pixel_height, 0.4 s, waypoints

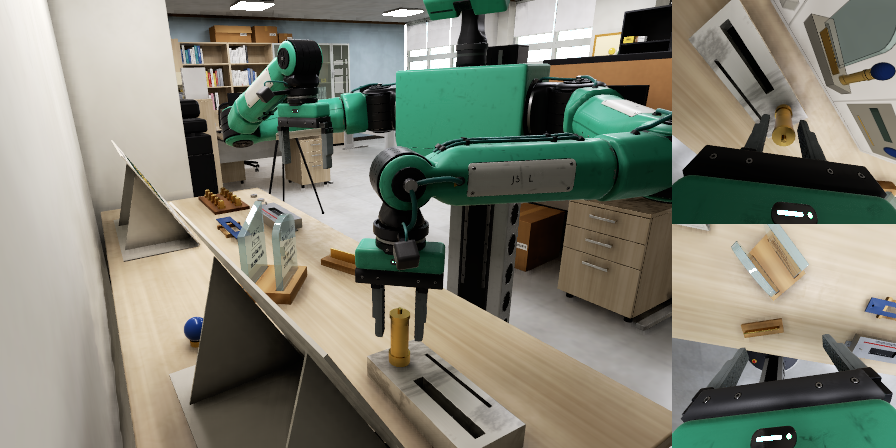R -71 158 930, 0 100 0, -78 0 62, 110. L 75 322 511, -1 100 -2, -97 0 25, 42. Camera 411, -1 31 95, 100 4 0

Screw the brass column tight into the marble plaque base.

R305160252 L398327090501395501500
